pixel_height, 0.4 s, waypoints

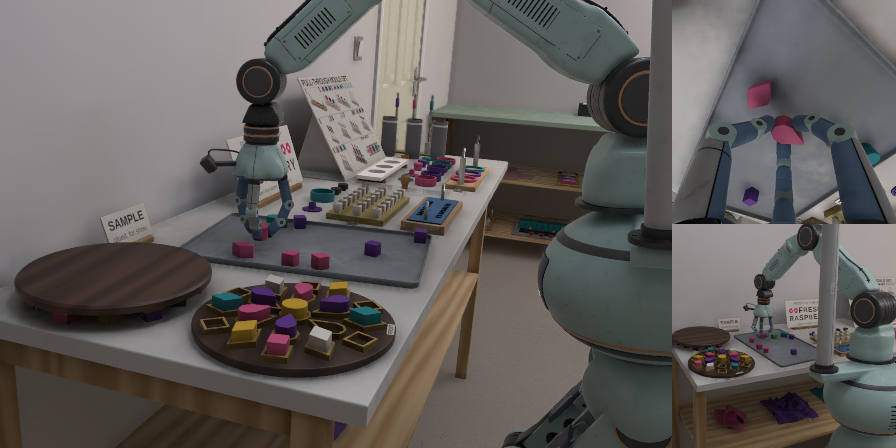R -116 320 1085, 1 100 0, 16 0 99, 23, tips 0 -20 146, 17 9 146, -17 9 146. Base. Camera 365, 1 27 96, 100 -5 0

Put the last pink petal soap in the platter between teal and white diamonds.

R266218073500479500485t500504499i493497497m506497497 B500500500
